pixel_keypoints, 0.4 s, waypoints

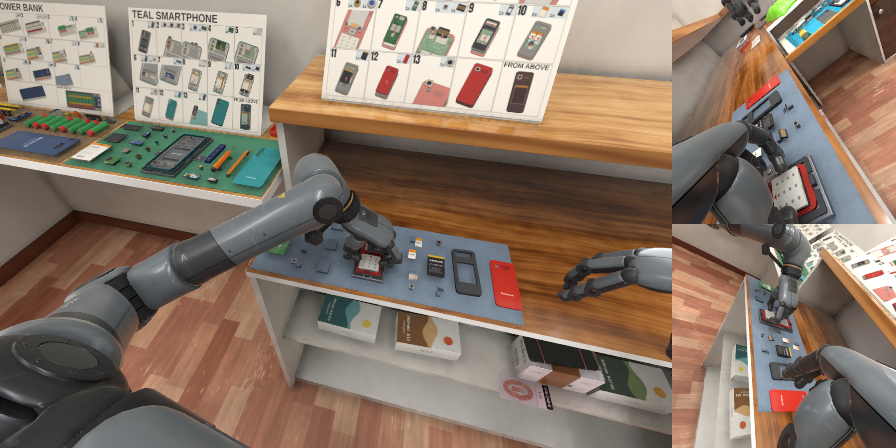R 372 123 389, 1 71 70, -67 -52 53, 96, tips 17 -13 122, 29 106 123, 6 107 125, -18 107 121. L 72 77 613, 0 67 75, -100 -7 6, 20, tips 17 -20 108, 26 -70 109, 6 -44 68, -13 -42 61. Base. Camera 507, 0 -70 -71

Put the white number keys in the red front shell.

R855553500t500500500i500500500m500500500r500500500 L539499507527556505539557507t500497499i500503499m500500500r500500500
